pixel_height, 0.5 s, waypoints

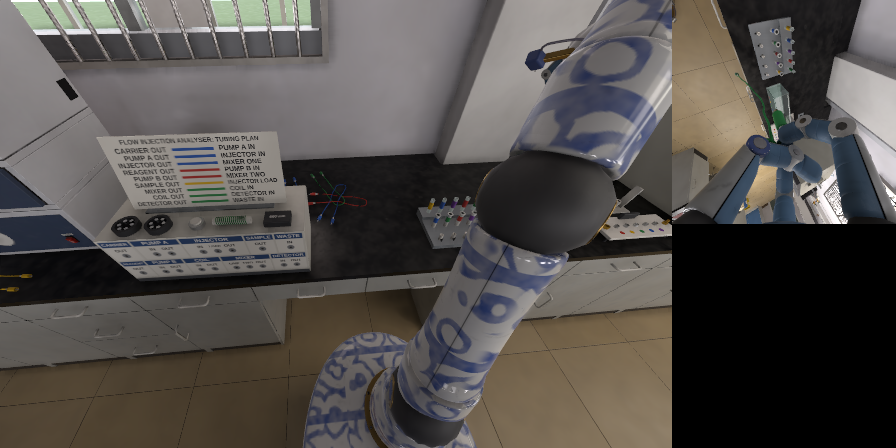R 425 173 468, 28 87 41, 50 -49 71, 13, tips 0 29 101, 7 -2 126, -6 4 128. Base. Head -5 47. Camera 749, 0 73 68, 100 0 0

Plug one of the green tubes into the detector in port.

R560103576500500500501t500500501i486501489m514497488 B500499500
